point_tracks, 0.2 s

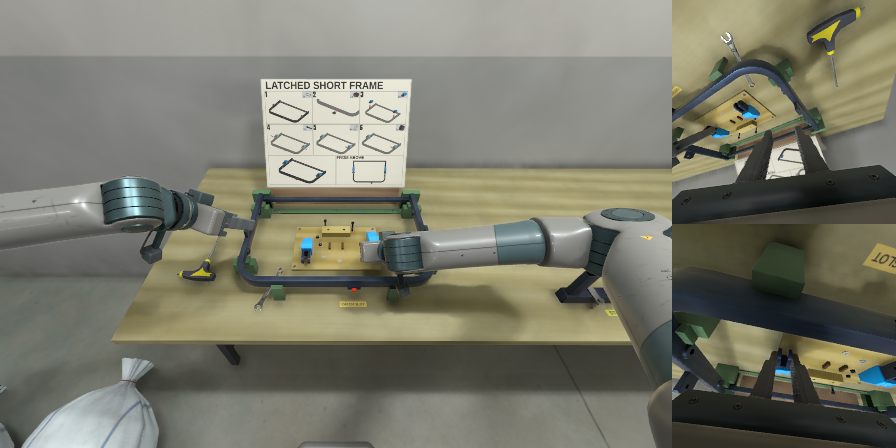R 114 69 790, -6 5 100, -100 7 -7, 24. L -228 -6 661, 28 9 95, -91 -29 30, 41. Base. Head 0 45. Camera 637, 0 -70 -71
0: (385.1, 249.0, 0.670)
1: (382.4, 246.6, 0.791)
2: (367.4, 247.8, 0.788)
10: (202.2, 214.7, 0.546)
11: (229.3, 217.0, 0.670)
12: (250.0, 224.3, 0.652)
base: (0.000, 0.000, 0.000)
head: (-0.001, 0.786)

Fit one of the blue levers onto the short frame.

0: (386.2, 244.7, 0.659)
1: (379.3, 243.3, 0.779)
2: (372.0, 243.8, 0.778)
